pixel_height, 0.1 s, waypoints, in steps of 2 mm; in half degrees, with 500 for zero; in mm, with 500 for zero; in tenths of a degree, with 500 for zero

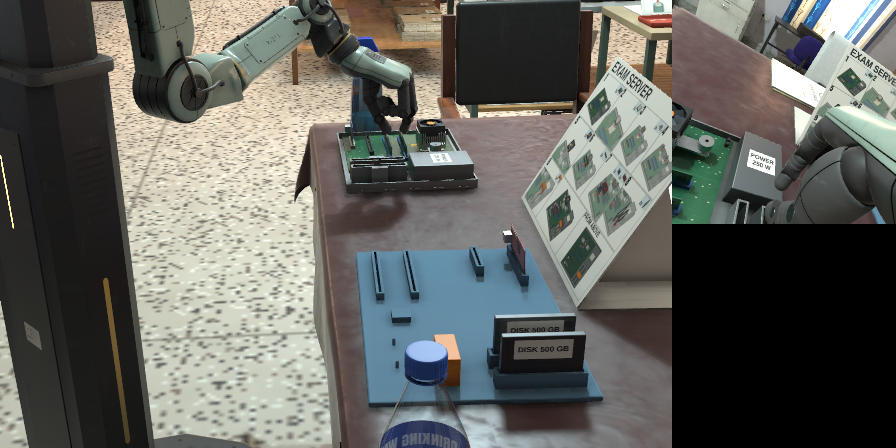R 101 510 1637, 14 99 4, 97 -13 -22, 4, tips 19 40 148, 21 73 151, 8 52 90, -13 49 79. Base. Camera 1398, -1 40 92, 100 2 0

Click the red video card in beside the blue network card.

R412135444500499500500t500500500i500500500m500500499r500500500 B500500500
